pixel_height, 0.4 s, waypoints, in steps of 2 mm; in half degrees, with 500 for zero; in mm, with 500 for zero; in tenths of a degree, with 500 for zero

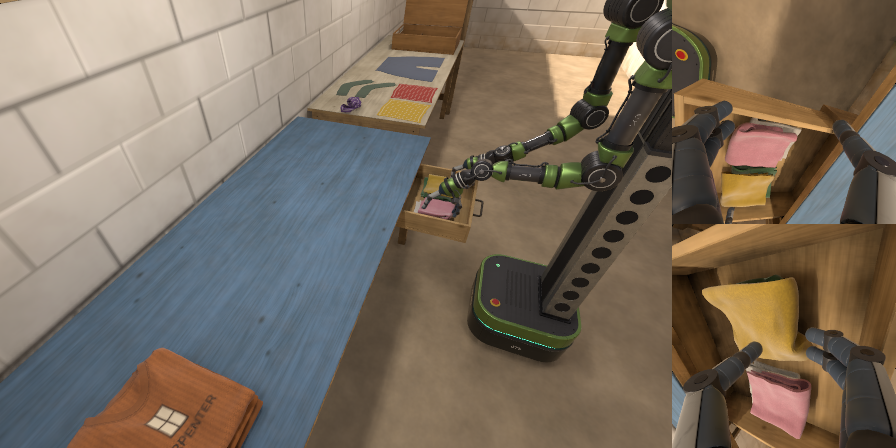R 578 968 1382, -39 91 16, 84 42 -34, 48, tips 0 -33 145, 12 32 147, -12 32 147. L 407 892 1081, -19 98 8, -97 -20 11, 110, tips 0 64 145, 12 -63 146, -12 -63 146. Base. Camera 1725, -1 67 75, 100 2 0

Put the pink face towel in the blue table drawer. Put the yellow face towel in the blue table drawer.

R452188356500500500501t500500500i500500500m500500500 L439208416500500500499t500499500i500501500m500500501
